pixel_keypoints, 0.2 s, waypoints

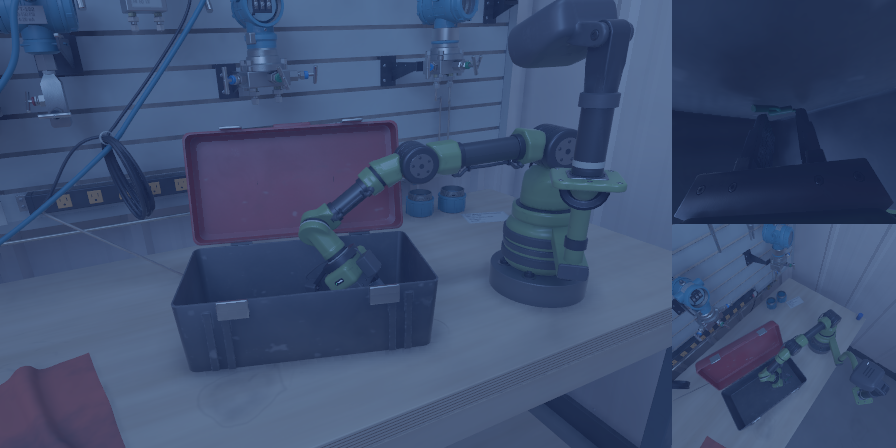R 77 145 771, 63 77 5, 35 -35 87, 28. Camera 449, -4 -93 -36

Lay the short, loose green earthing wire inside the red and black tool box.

R500543500538636491548609508
